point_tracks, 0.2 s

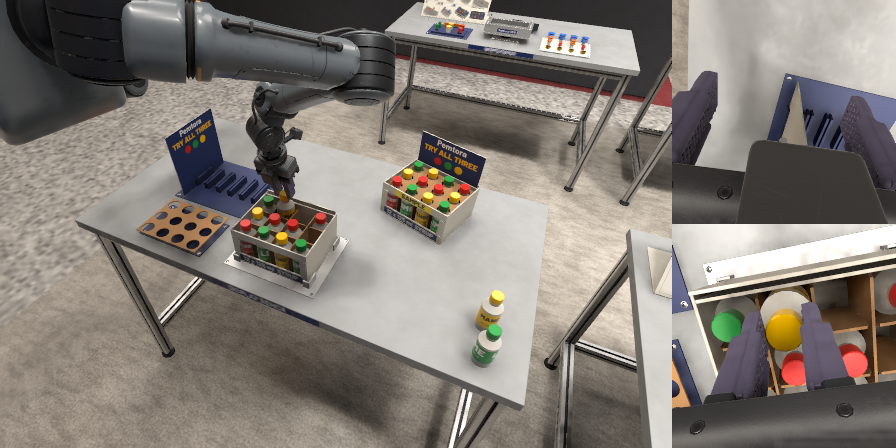R -135 -87 1054, 10 56 82, 90 30 -31, 27. L -414 -507 1324, 3 69 72, 93 24 -27, 94. Base. Camera 826, 1 -73 -68
0: (273.3, 158.4, 0.955)
1: (275.9, 187.6, 1.061)
2: (291.3, 192.5, 1.047)
10: (199.5, 31.7, 1.238)
11: (224.3, 71.8, 1.309)
12: (195.0, 67.0, 1.340)
base: (0.000, 0.000, 0.000)

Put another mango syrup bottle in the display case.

0: (274.3, 168.0, 0.974)
1: (281.0, 197.1, 1.076)
2: (287.5, 199.2, 1.070)
